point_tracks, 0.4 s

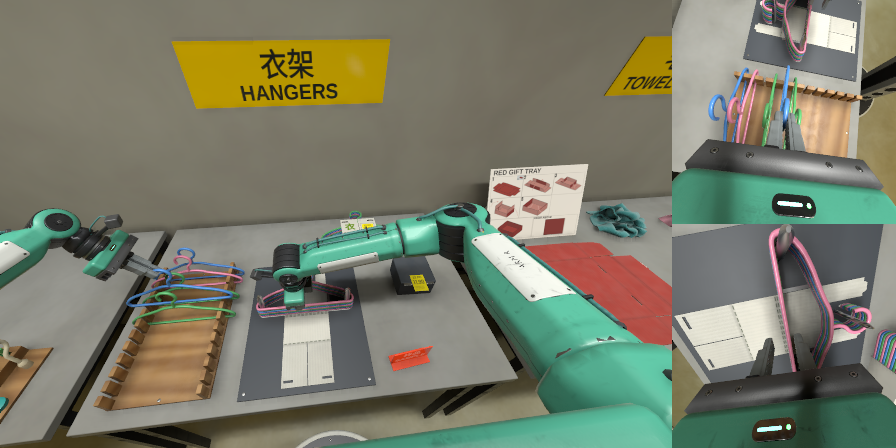R -108 223 705, -1 65 76, -11 -76 64, 30. L -483 127 638, 56 56 61, 12 68 -73, 6. Base. Camera 744, 0 -73 -68
0: (292.8, 280.2, 0.614)
1: (298.0, 307.7, 0.689)
2: (297.9, 291.2, 0.721)
10: (99.9, 248.4, 0.565)
11: (150.3, 274.8, 0.629)
12: (154.4, 266.9, 0.648)
base: (0.000, 0.000, 0.000)

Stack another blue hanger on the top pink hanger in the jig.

0: (268.3, 297.3, 0.526)
1: (278.3, 312.0, 0.627)
2: (278.1, 292.3, 0.646)
10: (79.9, 214.0, 0.504)
11: (137.0, 247.9, 0.565)
12: (141.3, 242.0, 0.581)
